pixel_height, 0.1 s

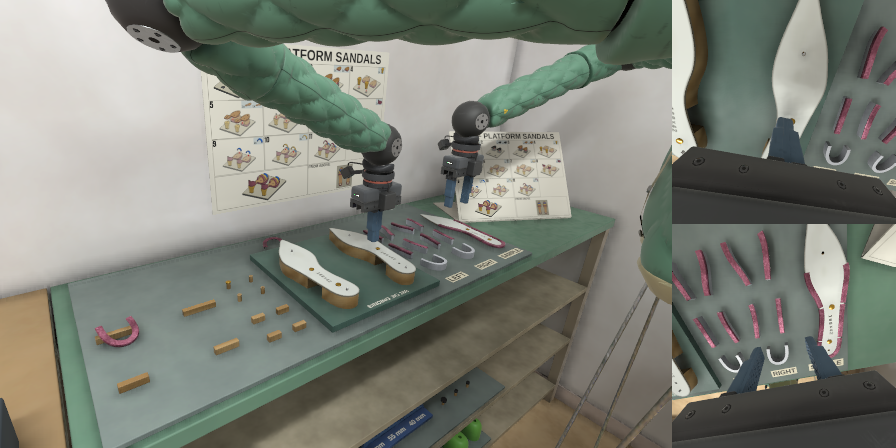R 332 311 971, 0 100 -1, 80 1 61, 58. L 100 352 812, 0 100 0, 80 0 60, 0. Camera 441, 2 37 93, 100 -4 0

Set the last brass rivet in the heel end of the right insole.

R456199131 L356236092500500500523
